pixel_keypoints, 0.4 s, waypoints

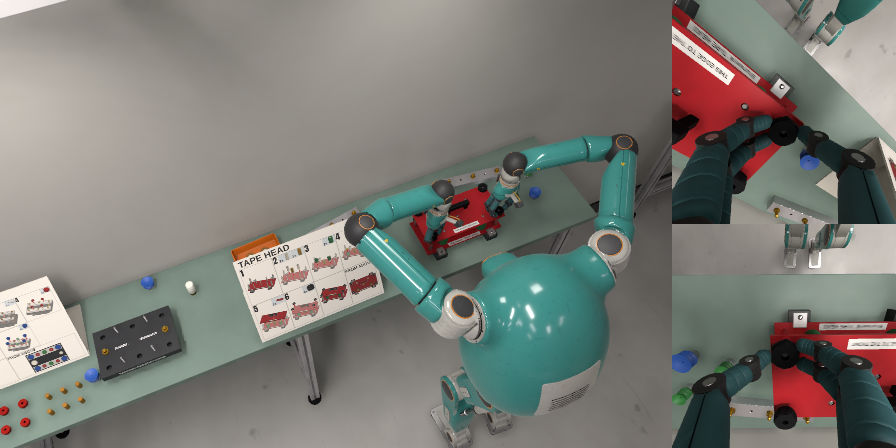R 538 -50 2003, 3 55 84, -90 37 -21, 26, tips 0 -22 145, 12 21 147, -12 21 146. L 312 35 1959, 2 54 84, -51 73 -46, 26, tips 0 22 145, 12 -21 146, -12 -20 146. Base. Camera 2639, -4 -55 -83

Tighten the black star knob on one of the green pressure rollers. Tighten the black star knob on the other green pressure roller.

R669443500663465505659486495t500494500i500506500m500506500 L600484500599527497592503503t500507500i500494500m500493500 B500500500
